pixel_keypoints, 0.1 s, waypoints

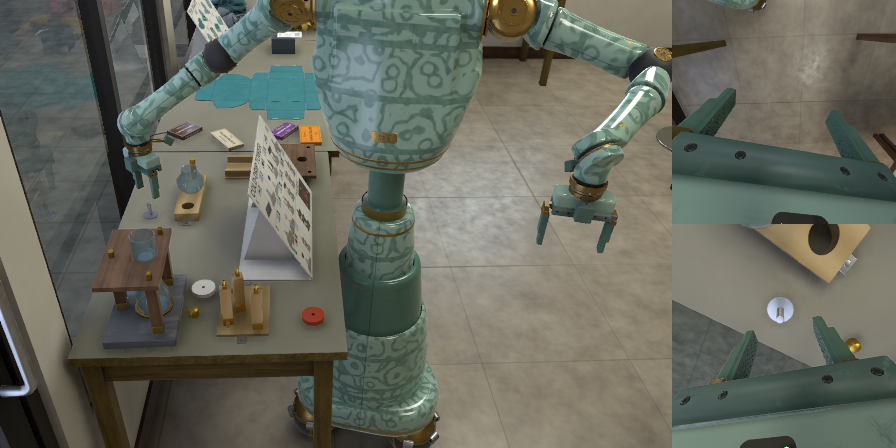R -537 -100 1774, -2 82 57, 75 39 -54, 67. L 483 37 1285, -3 82 58, 98 14 -15, 110. Base. Camera 1051, 3 -82 -58

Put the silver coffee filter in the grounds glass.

R306397506304443506322460506 L746453500
